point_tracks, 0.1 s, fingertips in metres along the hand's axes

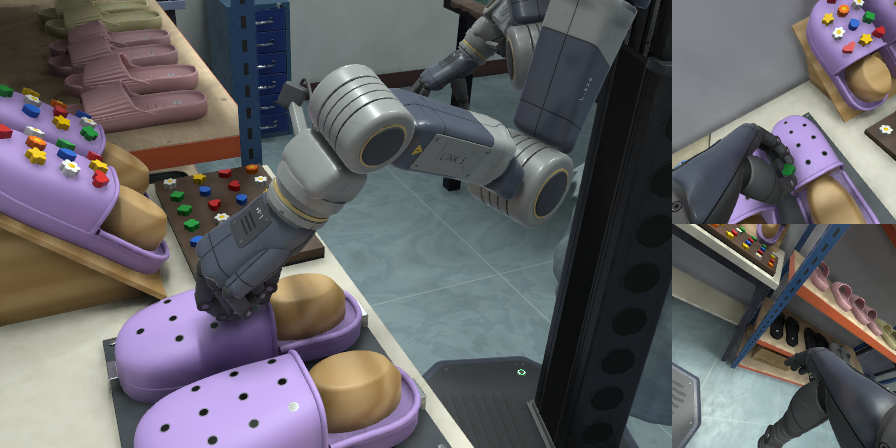R 197 -195 1333, -1 86 51, -100 4 -9, 96, tips 15 -12 123, 21 106 124, 4 106 125, -13 107 122, -28 104 102. L -90 75 695, 0 68 73, 94 -26 24, 13, tips 16 -31 124, 24 -59 126, 6 -60 125, -10 -43 56, -22 -42 51. Base. Camera 523, 1 -86 -51
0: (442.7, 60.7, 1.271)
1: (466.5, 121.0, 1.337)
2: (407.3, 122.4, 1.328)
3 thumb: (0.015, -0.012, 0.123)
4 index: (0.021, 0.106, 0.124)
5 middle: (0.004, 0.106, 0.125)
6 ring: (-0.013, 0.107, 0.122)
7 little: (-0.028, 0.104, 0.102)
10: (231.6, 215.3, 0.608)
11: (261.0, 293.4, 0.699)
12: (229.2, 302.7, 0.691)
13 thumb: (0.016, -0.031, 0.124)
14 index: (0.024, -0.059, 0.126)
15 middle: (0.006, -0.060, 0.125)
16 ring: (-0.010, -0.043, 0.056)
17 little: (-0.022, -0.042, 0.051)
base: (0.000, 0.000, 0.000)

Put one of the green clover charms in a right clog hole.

0: (442.7, 60.7, 1.271)
1: (466.5, 121.0, 1.337)
2: (407.3, 122.5, 1.327)
10: (231.8, 216.9, 0.610)
11: (255.0, 296.4, 0.699)
12: (235.8, 302.0, 0.695)
13 thumb: (0.017, -0.041, 0.122)
14 index: (0.023, -0.054, 0.124)
15 middle: (0.006, -0.057, 0.124)
17 little: (-0.021, -0.042, 0.051)
